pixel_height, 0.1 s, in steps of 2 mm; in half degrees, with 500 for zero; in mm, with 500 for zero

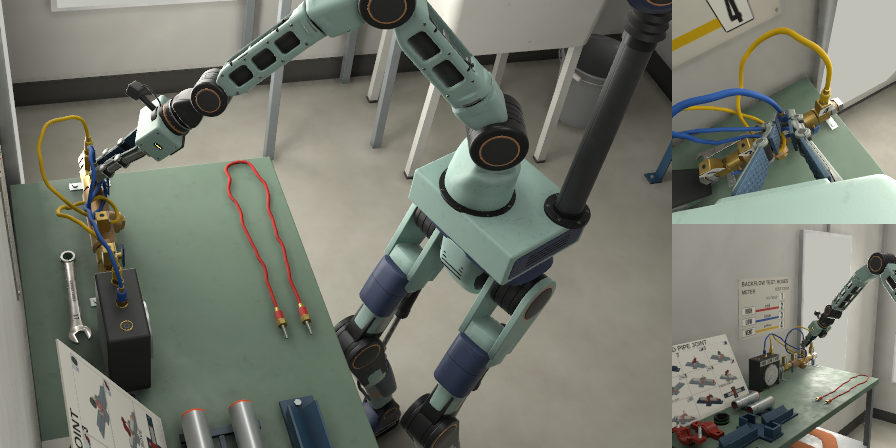R -267 1304 1362, -70 71 -2, -3 0 100, 14. Camera 2307, 9 71 70, 99 -13 0

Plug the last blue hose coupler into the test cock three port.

R102181482500500497486
